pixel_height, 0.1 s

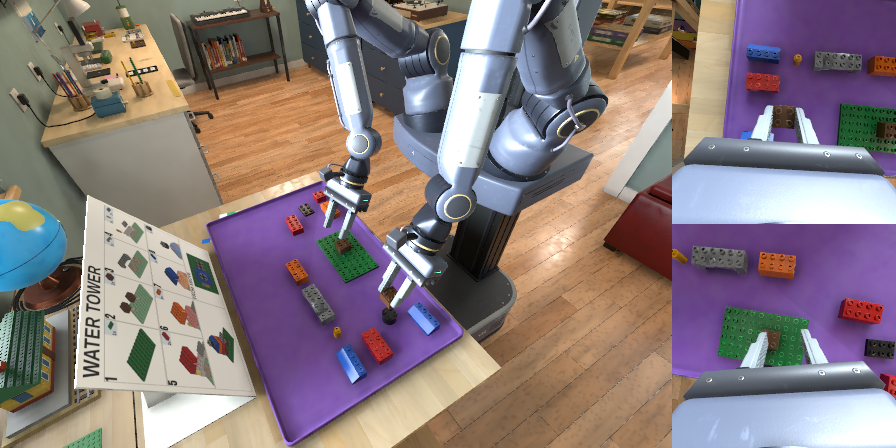R -39 562 579, -35 88 -32, -68 0 74, 47. L 72 538 362, -42 88 -24, -50 0 87, 30. Base. Camera 625, -5 69 73, 100 7 0

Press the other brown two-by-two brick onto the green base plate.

R331223066500480499500 L376272092500501500489 B500500500
